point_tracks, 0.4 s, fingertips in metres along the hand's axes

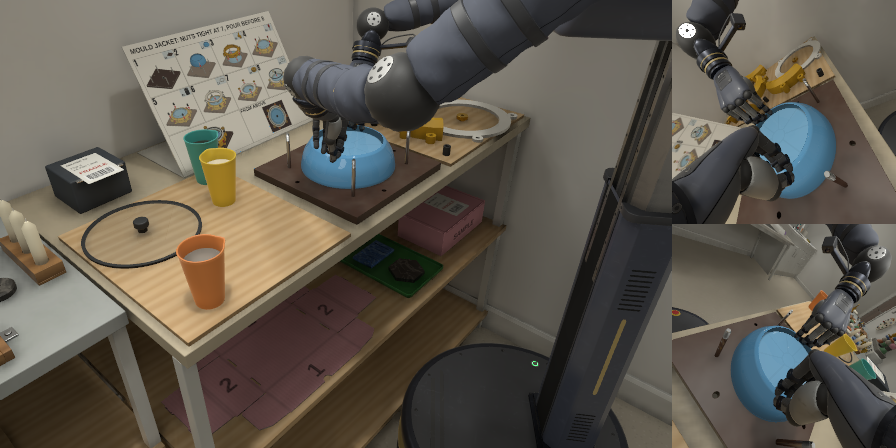R 56 -230 1240, -2 82 57, -37 52 -77, 0, tips 15 39 123, 21 51 126, 3 52 125, -12 54 120, -28 49 109. L -2 -144 1116, -1 82 57, -37 53 -76, 0, tips 15 -39 124, 21 -51 125, 5 -53 125, -12 -54 120, -27 -50 109. Base. Camera 1396, -1 -83 -56
0: (361.4, 71.7, 1.172)
1: (360.6, 121.3, 1.248)
2: (357.7, 124.6, 1.233)
3 thumb: (0.015, 0.039, 0.123)
4 index: (0.021, 0.051, 0.126)
5 middle: (0.003, 0.052, 0.125)
6 ring: (-0.012, 0.054, 0.120)
7 little: (-0.028, 0.049, 0.109)
10: (334.1, 98.1, 1.047)
11: (332.0, 155.5, 1.108)
12: (335.6, 151.3, 1.123)
13 thumb: (0.015, -0.039, 0.124)
14 index: (0.021, -0.051, 0.125)
15 middle: (0.005, -0.053, 0.125)
16 ring: (-0.012, -0.054, 0.120)
17 little: (-0.027, -0.050, 0.109)
base: (0.000, 0.000, 0.000)

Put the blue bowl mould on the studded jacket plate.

0: (360.8, 72.4, 1.175)
1: (361.1, 122.0, 1.250)
2: (358.2, 125.3, 1.235)
3 thumb: (0.016, 0.043, 0.122)
4 index: (0.021, 0.048, 0.125)
5 middle: (0.004, 0.051, 0.125)
10: (332.8, 98.9, 1.049)
11: (331.6, 156.4, 1.109)
12: (335.2, 152.3, 1.125)
13 thumb: (0.015, -0.043, 0.122)
14 index: (0.021, -0.049, 0.124)
15 middle: (0.005, -0.053, 0.124)
